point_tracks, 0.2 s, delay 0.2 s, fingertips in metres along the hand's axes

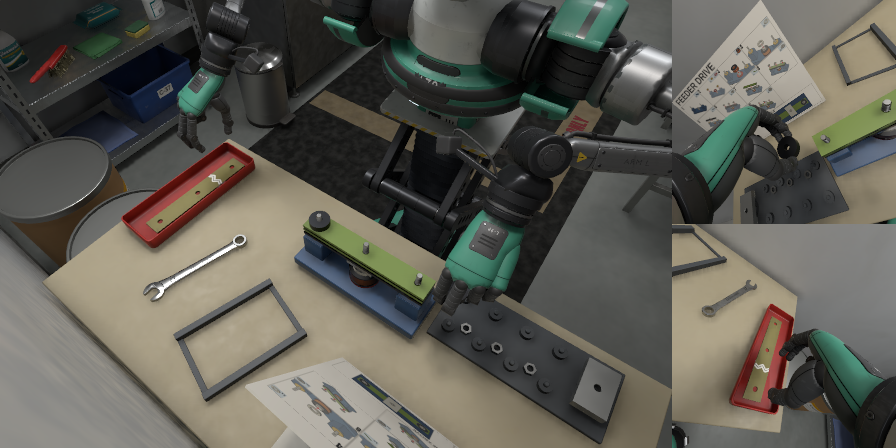R -256 -181 878, 4 60 80, -75 55 -37, 54, tips 15 12 125, 24 81 125, 7 81 125, -10 40 66, -22 39 60. L 171 94 607, 3 60 80, 58 -67 47, 29, tips 16 -23 124, 24 -67 126, 7 -67 125, -10 -41 57, -22 -41 51. Base. Camera 1542, -3 -60 -80
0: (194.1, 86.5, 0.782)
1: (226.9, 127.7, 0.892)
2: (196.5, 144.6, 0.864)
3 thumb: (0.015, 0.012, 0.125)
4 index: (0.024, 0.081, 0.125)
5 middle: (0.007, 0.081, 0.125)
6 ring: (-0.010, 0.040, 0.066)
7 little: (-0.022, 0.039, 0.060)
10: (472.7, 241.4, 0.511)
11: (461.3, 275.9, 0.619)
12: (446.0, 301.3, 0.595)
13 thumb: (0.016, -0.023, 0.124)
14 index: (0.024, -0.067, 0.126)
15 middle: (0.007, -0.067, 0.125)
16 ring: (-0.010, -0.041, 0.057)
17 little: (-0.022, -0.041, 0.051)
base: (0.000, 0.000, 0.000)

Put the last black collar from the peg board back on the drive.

0: (194.0, 86.5, 0.782)
1: (226.8, 127.8, 0.892)
2: (196.5, 144.6, 0.864)
3 thumb: (0.015, 0.013, 0.125)
4 index: (0.023, 0.081, 0.125)
6 ring: (-0.010, 0.040, 0.065)
7 little: (-0.021, 0.039, 0.059)
10: (441.4, 228.9, 0.526)
11: (433.6, 268.5, 0.630)
12: (421.9, 285.0, 0.615)
13 thumb: (0.017, -0.039, 0.121)
14 index: (0.022, -0.059, 0.124)
15 middle: (0.006, -0.061, 0.123)
16 ring: (-0.010, -0.042, 0.056)
17 little: (-0.021, -0.041, 0.052)
